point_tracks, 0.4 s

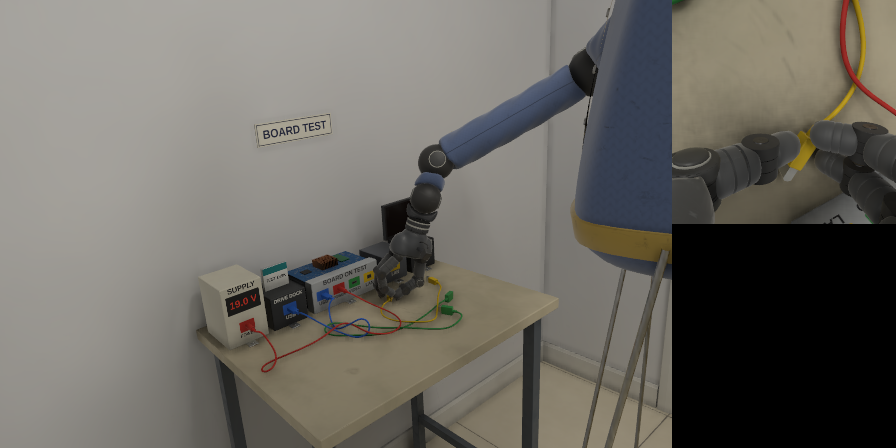R 161 184 1313, -24 94 23, -93 -16 -32, 9, tips 0 1 170, 15 27 160, -15 36 179. Base. Camera 585, -10 -95 -29
0: (409.0, 250.7, 1.285)
1: (401.3, 293.9, 1.317)
2: (391.6, 292.7, 1.308)
3: (0.000, 0.001, 0.170)
4: (0.015, 0.027, 0.160)
5: (-0.015, 0.036, 0.179)
base: (0.000, 0.000, 0.000)

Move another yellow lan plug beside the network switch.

0: (409.1, 250.7, 1.285)
1: (399.9, 293.7, 1.316)
2: (393.1, 292.9, 1.310)
5: (-0.015, 0.013, 0.178)
